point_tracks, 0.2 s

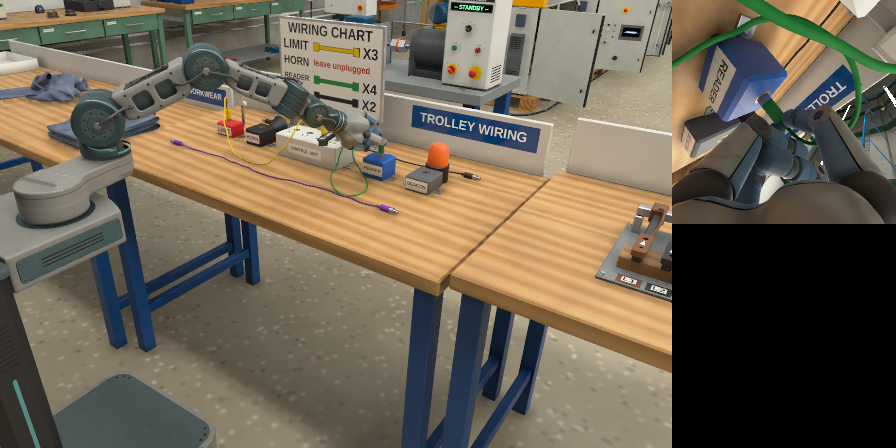R 125 -240 1569, 72 19 67, 39 -91 -16, 0, tips 0 22 127, 10 0 158, 0 -18 95, -12 0 158. Base. Camera 1468, 0 -89 -46
0: (349.1, 126.7, 1.488)
1: (376.9, 142.8, 1.570)
2: (379.7, 136.4, 1.567)
3: (0.000, 0.022, 0.127)
4: (0.010, 0.000, 0.158)
5: (0.000, -0.018, 0.095)
6: (-0.012, 0.000, 0.158)
base: (0.000, 0.000, 0.000)

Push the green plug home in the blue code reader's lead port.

0: (349.8, 129.7, 1.492)
1: (376.9, 146.6, 1.575)
2: (379.8, 140.3, 1.572)
3: (0.000, 0.029, 0.120)
4: (-0.004, 0.000, 0.151)
5: (0.000, -0.023, 0.097)
6: (-0.005, 0.000, 0.156)
